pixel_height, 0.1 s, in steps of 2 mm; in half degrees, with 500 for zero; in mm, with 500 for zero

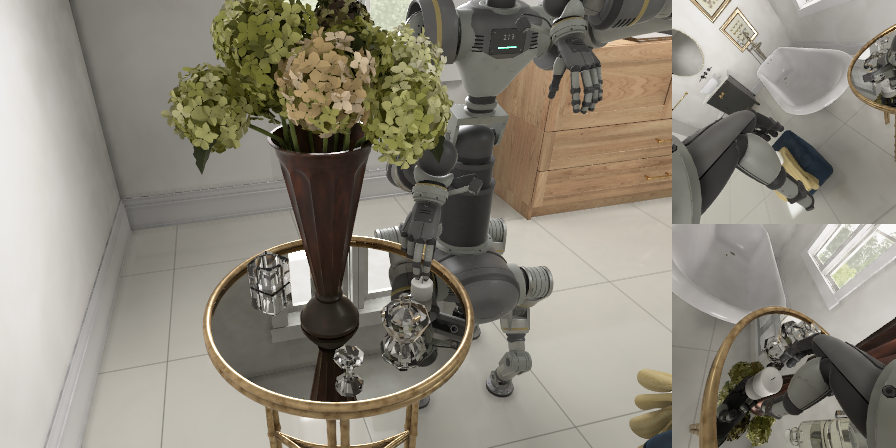R 156 524 783, 0 100 0, -37 0 -93, 55, tips 13 6 105, 20 73 106, 5 74 105, -9 34 55, -18 33 50. L 439 275 972, 0 100 0, -15 0 99, 81, tips 13 10 103, 18 -89 104, 3 -90 105, -11 -90 102, -24 -88 86. Camera 1437, -1 48 87, 100 2 0

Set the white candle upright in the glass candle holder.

R423269454500500500497t500501499i500500500m500499500r501500500l500500500 L564099581
